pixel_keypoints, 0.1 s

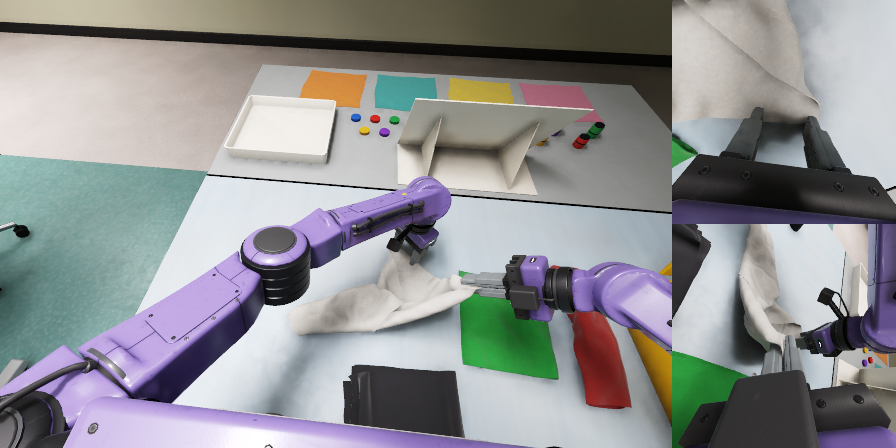R 251 111 556, -69 8 72, -28 -95 -16, 6. L 182 70 766, 0 58 81, -58 -66 47, 51. Base. Head 6 54. Camera 684, 0 -58 -81

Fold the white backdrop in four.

R709594500634594499631580501 L580500502 B500500500
